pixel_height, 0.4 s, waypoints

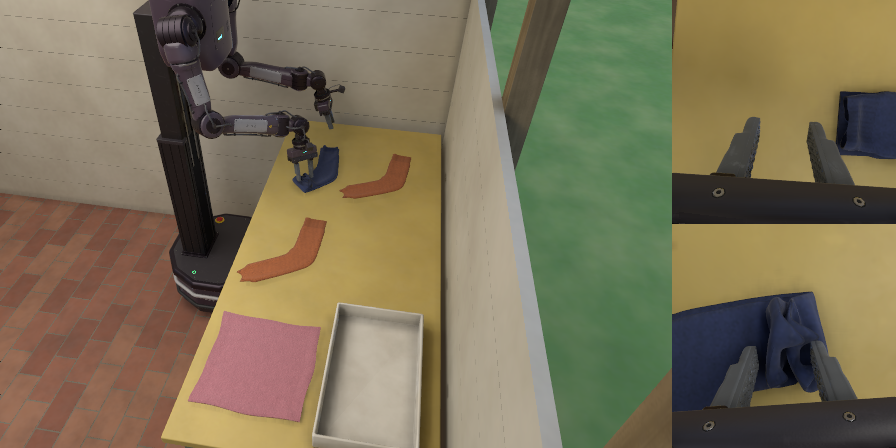R -88 1243 1636, 11 95 -28, -86 -5 -51, 45. L 13 1192 1953, 29 96 -2, -8 0 -100, 41. Base. Camera 1280, 2 68 74, 100 -3 0

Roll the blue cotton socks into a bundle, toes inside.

R299167068504500493501 L330122088 B500500500
